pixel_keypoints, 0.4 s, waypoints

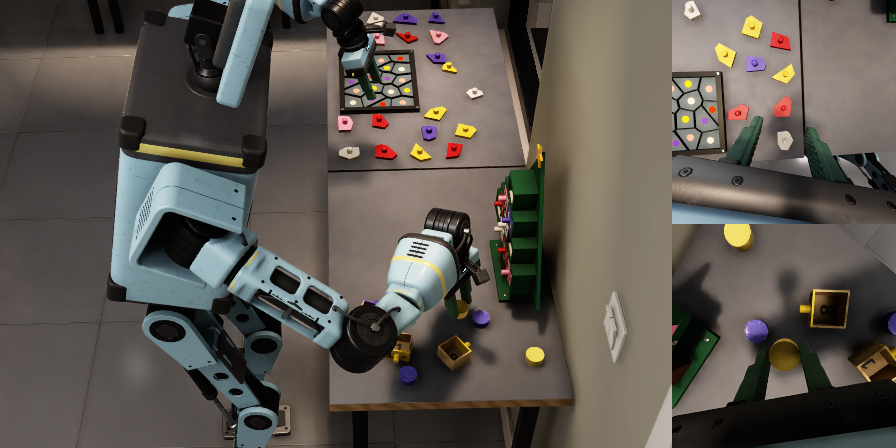R 251 164 1960, 19 75 63, -64 58 -50, 36. L 87 -318 2234, 36 69 63, -25 72 -65, 51. Base. Camera 1639, -3 -67 -74

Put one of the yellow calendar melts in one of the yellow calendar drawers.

R614594477628651474610669478 L519231500
